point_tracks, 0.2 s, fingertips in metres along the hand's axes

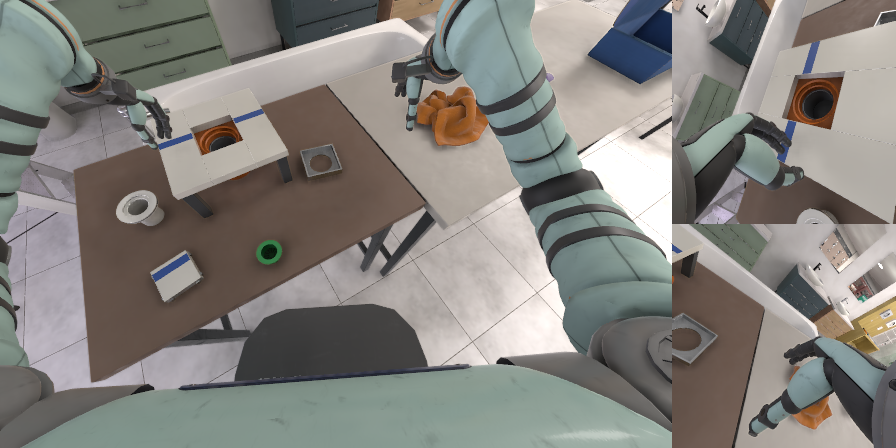R 136 -230 445, -1 44 90, -6 -90 43, 81, tips 13 -10 103, 18 89 104, 3 90 105. L -361 -174 458, -7 66 74, 2 75 -67, 30, tips 13 -18 104, 18 -61 105, 3 -61 105. Base. Camera 1309, 1 -43 -90
0: (426.9, 34.5, 0.337)
1: (409.1, 124.7, 0.423)
2: (399.2, 90.4, 0.467)
3 thumb: (0.013, -0.010, 0.103)
4 index: (0.018, 0.089, 0.104)
5 middle: (0.003, 0.090, 0.105)
10: (120.2, 68.3, 0.369)
11: (151.4, 143.9, 0.441)
12: (164.0, 131.7, 0.475)
13 thumb: (0.013, -0.018, 0.104)
14 index: (0.018, -0.061, 0.105)
15 middle: (0.003, -0.061, 0.105)
base: (0.000, 0.000, 0.000)

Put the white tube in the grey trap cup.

0: (426.9, 34.9, 0.337)
1: (409.1, 124.9, 0.423)
2: (399.2, 90.6, 0.467)
10: (93.6, 85.0, 0.370)
11: (126.5, 159.0, 0.437)
12: (143.4, 146.0, 0.474)
13 thumb: (0.012, -0.016, 0.104)
14 index: (0.017, -0.062, 0.105)
15 middle: (0.003, -0.062, 0.105)
